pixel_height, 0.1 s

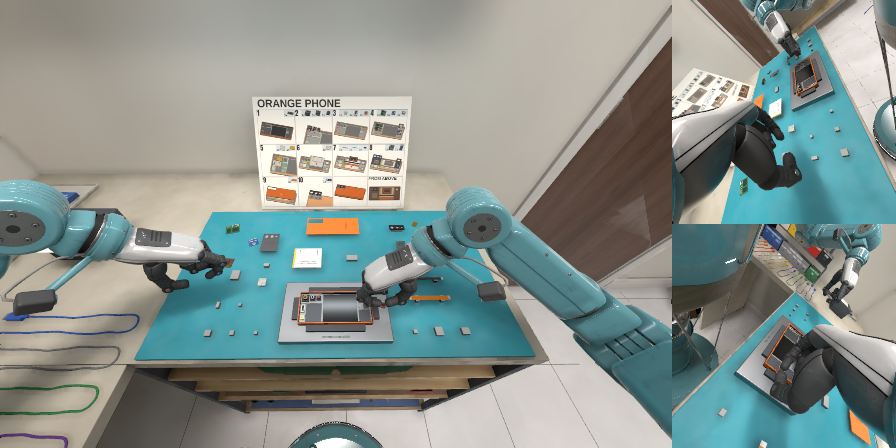R 84 409 190, 0 100 -9, -100 0 -1, 0, tips 18 35 107, 19 55 108, 6 44 67. L -246 371 215, 0 100 0, -90 0 -43, 14, tips 17 -27 107, 17 -67 108, 6 -43 74. Base. Head 0 46. Camera 467, 0 72 70, 100 0 0

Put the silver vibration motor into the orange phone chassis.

R366301043500500500501t500504498i501497498m500500500 L199281096500500500499t500500500i500500500m500500500 B500500500
